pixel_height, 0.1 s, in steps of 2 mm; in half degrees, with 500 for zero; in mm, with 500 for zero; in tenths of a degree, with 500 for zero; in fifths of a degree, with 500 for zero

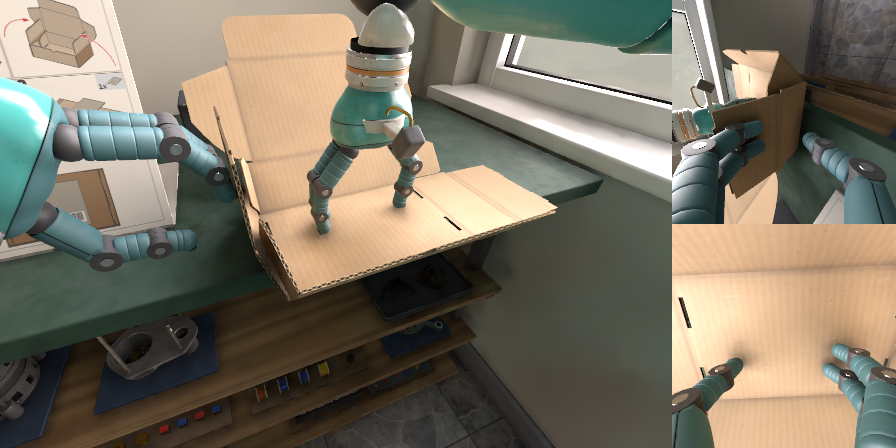R 36 216 314, -2 100 2, -92 -1 -39, 92, tips 0 -54 145, 12 60 146, -12 50 146. L -114 140 195, 61 63 48, -60 76 -25, 42, tips 0 29 146, 12 -30 146, -12 -28 147. Base. Head -27 38. Camera 1034, 0 61 79, 100 0 0

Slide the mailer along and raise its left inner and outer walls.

R363217401499501500503t500500501i500501500m500502500 L233204446497501505499t500500500i500500501m500500500 B500500500
